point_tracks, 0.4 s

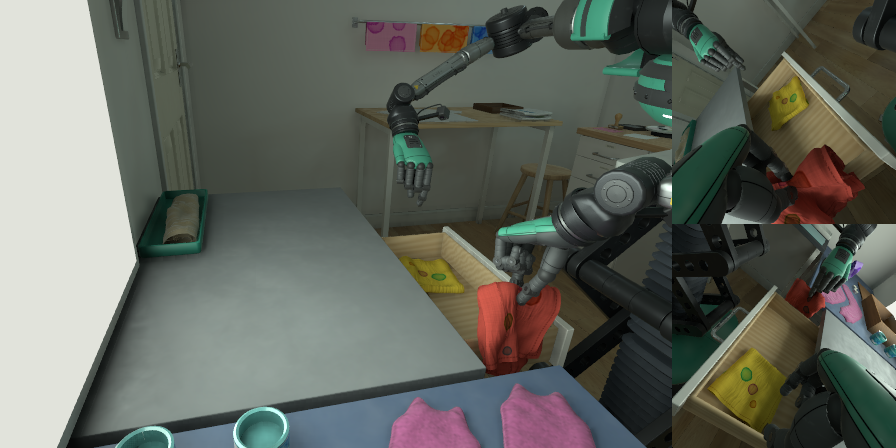R 177 -62 915, -3 92 39, 22 39 -90, 22, tips 15 22 124, 15 73 126, 7 44 74, -10 40 66, -21 39 59. L 266 99 596, -19 92 35, 22 39 -90, 0, tips 15 -38 124, 17 -53 125, 7 -45 63, -10 -43 56, -22 -42 51. Base. Camera 1089, 2 -92 -39
0: (420.4, 141.5, 0.868)
1: (410.8, 192.1, 0.934)
2: (418.2, 198.2, 0.896)
3: (0.015, 0.022, 0.124)
4: (0.015, 0.073, 0.126)
5: (0.007, 0.044, 0.074)
6: (-0.010, 0.040, 0.066)
7: (-0.021, 0.039, 0.059)
10: (549.1, 215.1, 0.555)
11: (522.5, 295.1, 0.587)
12: (514.0, 287.7, 0.605)
13: (0.015, -0.038, 0.124)
14: (0.017, -0.053, 0.125)
15: (0.007, -0.045, 0.063)
16: (-0.010, -0.043, 0.056)
17: (-0.022, -0.042, 0.051)
base: (0.000, 0.000, 0.000)

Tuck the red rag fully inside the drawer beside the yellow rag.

0: (420.4, 141.5, 0.868)
1: (410.9, 192.1, 0.934)
2: (418.1, 198.2, 0.897)
4: (0.015, 0.072, 0.126)
5: (0.006, 0.044, 0.075)
10: (536.4, 213.1, 0.575)
11: (511.5, 290.0, 0.610)
12: (503.4, 282.7, 0.628)
13: (0.019, -0.065, 0.112)
14: (0.022, -0.028, 0.111)
17: (-0.021, -0.042, 0.051)
